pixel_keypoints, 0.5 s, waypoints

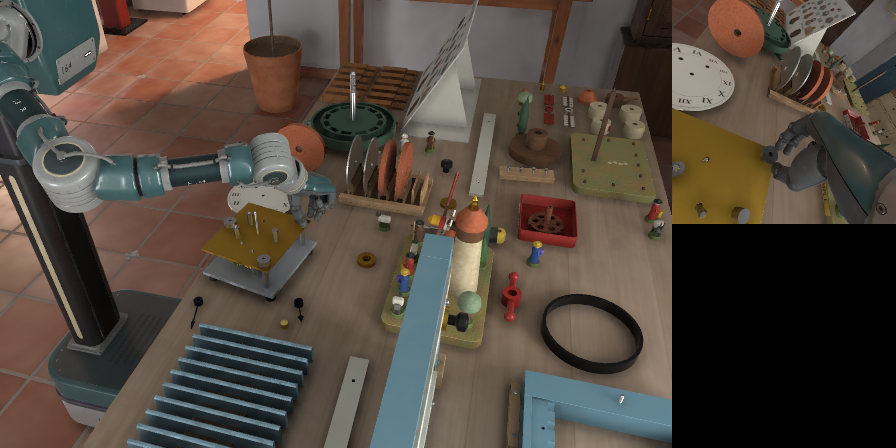R -56 -13 1185, 2 79 62, 60 -50 63, 17, tips 15 32 124, 24 64 125, 6 64 125, -10 40 66, -21 39 59. Base. Camera 1622, -2 -79 -62

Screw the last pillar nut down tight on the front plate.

R456414500453497499466480502t501498501i500500501m500500501r500500500l500500501 B500500501
